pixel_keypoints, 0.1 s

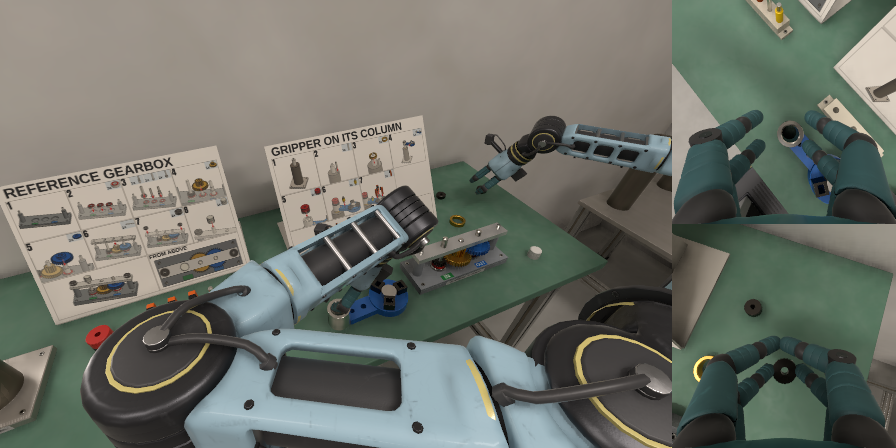R 421 -120 908, -32 40 86, 74 -47 49, 0, tips 19 -10 127, 19 3 125, -19 19 130, -19 -18 131. L -5 118 568, -43 57 70, 32 -63 71, 42, tips 19 29 131, 19 -29 131, -19 -29 131, -19 29 131. Base. Camera 588, -3 -75 -66

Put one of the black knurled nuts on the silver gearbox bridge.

R684407421645448425648443427t500502499i500497499m500480492r500520491 L529546500502573504490616497t500500500i500500500m500500500r500500500 B500500500
